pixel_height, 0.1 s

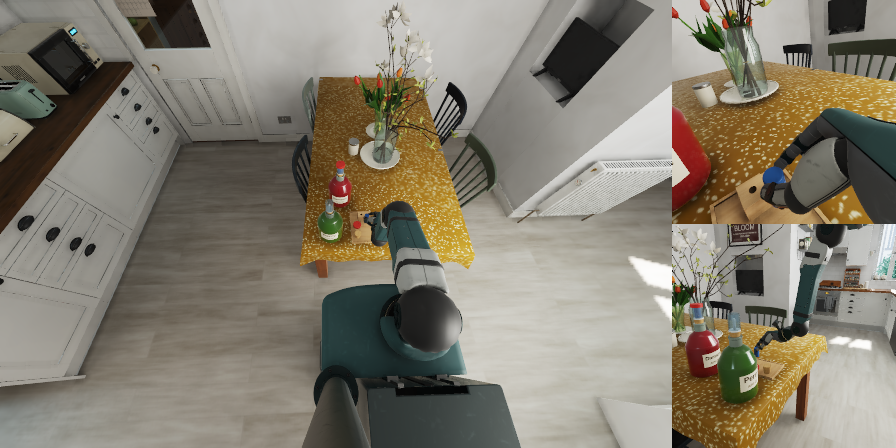R 180 1056 664, -49 64 59, 77 0 64, 11, tips 15 26 124, 16 59 126, 6 44 66. Camera 1150, 0 87 50, 100 0 0

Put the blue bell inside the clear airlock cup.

R367210140500498500489t501512498i502490496m500500497
